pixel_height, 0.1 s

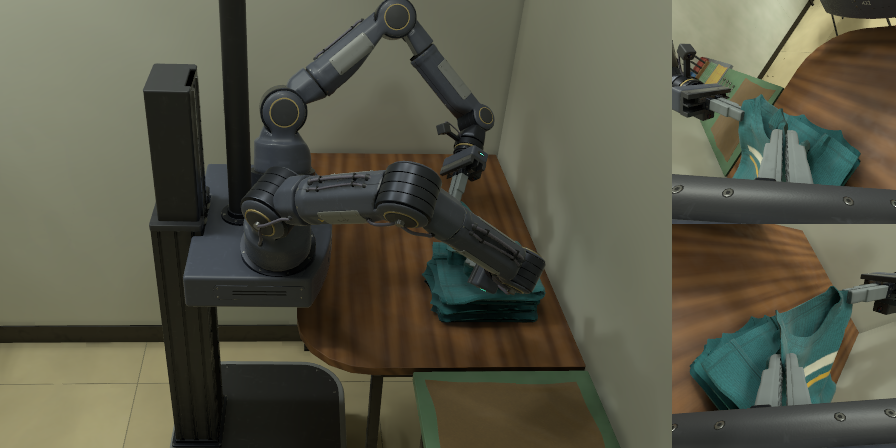R 326 995 1322, -22 52 83, 42 -71 56, 4. L 303 958 1500, -28 48 -83, -50 67 55, 4. Base. Camera 1163, 2 57 82, 100 -3 0

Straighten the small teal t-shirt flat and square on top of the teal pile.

R472259165500501498501 L452201199500500498496 B500500500
